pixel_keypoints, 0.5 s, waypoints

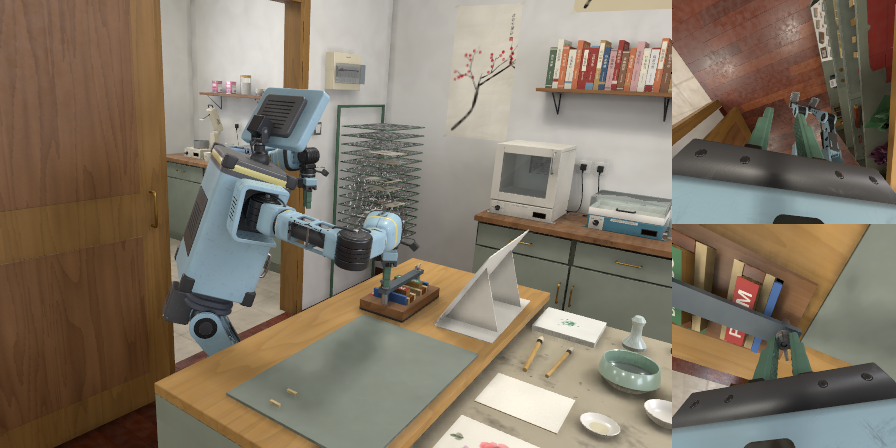R 165 192 1731, -4 96 26, 1 26 -96, 17. L -123 -81 2219, -4 96 26, 33 26 -91, 30. Base. Camera 742, 4 -96 -26

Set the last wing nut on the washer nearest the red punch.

R551534500548584497549588503 L471428500472472500469468500 B500500500
